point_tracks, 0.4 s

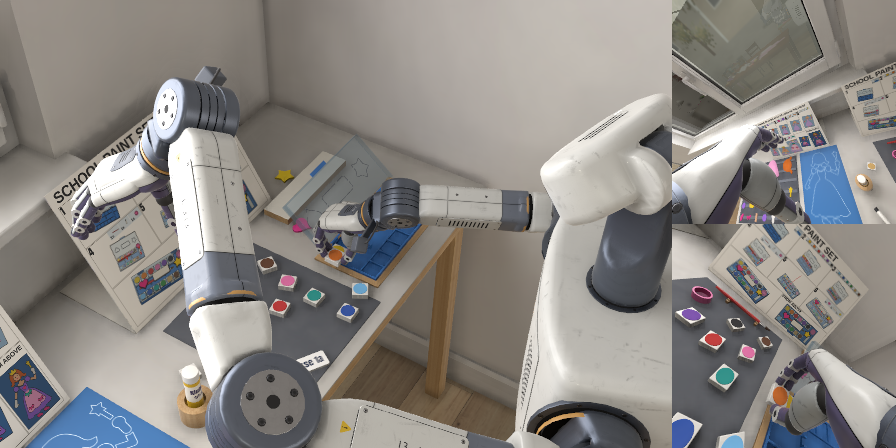R -1 55 1766, -8 65 75, -85 -44 29, 25, tips 15 26 124, 23 65 126, 6 66 125, -10 41 57, -22 41 51. L -244 1 1147, 1 72 69, 98 14 -16, 96, tips 15 12 123, 21 -106 124, 4 -106 125, -13 -107 122, -28 -104 102. Base. Camera 1310, -1 -72 -69
0: (339.4, 210.1, 1.675)
1: (344.3, 257.7, 1.759)
2: (324.2, 247.1, 1.772)
3: (0.015, 0.026, 0.124)
4: (0.023, 0.065, 0.126)
5: (0.006, 0.066, 0.125)
6: (-0.010, 0.041, 0.057)
7: (-0.022, 0.041, 0.051)
10: (119.7, 147.4, 1.064)
11: (181.3, 230.0, 1.138)
12: (92.0, 217.0, 1.156)
13: (0.015, 0.012, 0.123)
14: (0.021, -0.106, 0.124)
15: (0.004, -0.106, 0.125)
16: (-0.013, -0.107, 0.122)
17: (-0.028, -0.104, 0.102)
base: (0.000, 0.000, 0.000)

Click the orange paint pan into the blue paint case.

0: (362.1, 197.6, 1.715)
1: (353.4, 235.5, 1.812)
2: (340.9, 226.6, 1.817)
3: (0.017, 0.046, 0.119)
4: (0.022, 0.054, 0.122)
5: (0.006, 0.056, 0.121)
6: (-0.010, 0.042, 0.057)
7: (-0.021, 0.041, 0.051)
10: (119.8, 147.1, 1.064)
11: (181.4, 229.9, 1.138)
12: (92.2, 216.8, 1.156)
